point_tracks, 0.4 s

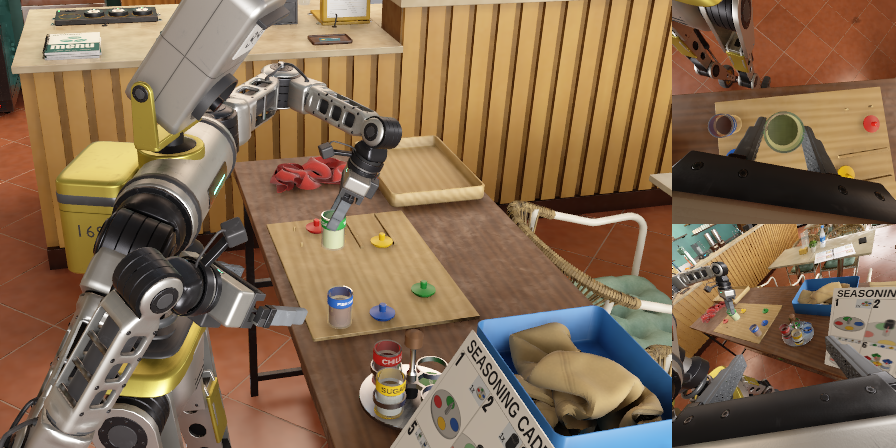R -93 91 1091, 54 13 83, 73 42 -54, 110. L -4 -13 1704, -44 78 44, 7 -46 88, 49. Base. Camera 949, 2 -89 -46
0: (201.6, 286.8, 0.992)
1: (230.6, 270.2, 1.126)
2: (298.9, 316.7, 1.056)
10: (360.0, 168.8, 1.651)
11: (334.5, 208.9, 1.734)
12: (332.0, 224.5, 1.673)
base: (0.000, 0.000, 0.000)

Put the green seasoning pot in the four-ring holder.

0: (201.5, 286.4, 0.991)
1: (230.6, 269.9, 1.126)
2: (299.0, 316.3, 1.056)
10: (370.8, 190.0, 1.564)
11: (338.7, 238.3, 1.622)
12: (350.1, 252.6, 1.573)
